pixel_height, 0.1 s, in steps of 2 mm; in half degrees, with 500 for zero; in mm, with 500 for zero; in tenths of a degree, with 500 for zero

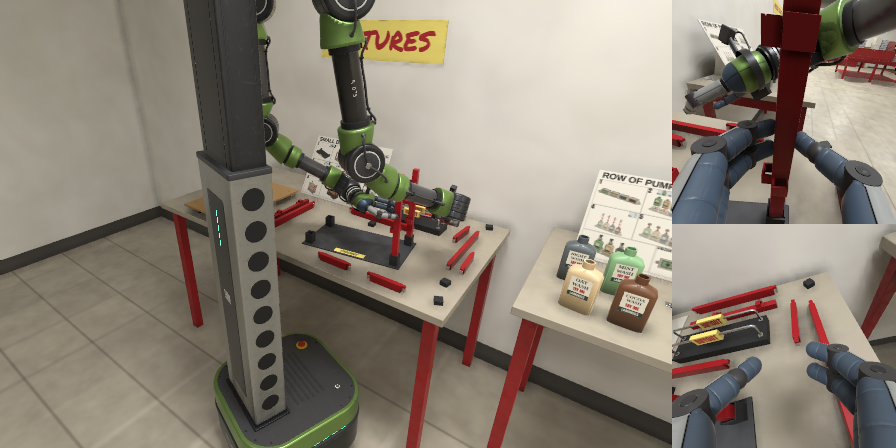R 397 584 1264, 42 60 68, 77 17 -62, 43, tips 0 -31 145, 12 30 146, -12 29 146. L 203 542 1187, 87 19 -45, -45 0 -89, 14, tips 0 16 145, 12 -14 146, -12 -14 146. Base. Camera 1477, 1 44 90, 100 -1 0

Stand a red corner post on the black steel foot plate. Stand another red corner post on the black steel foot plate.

Rt500500500i500500500m500500500 L394215463500500500487t500476489i500522489m500523489 B500500500
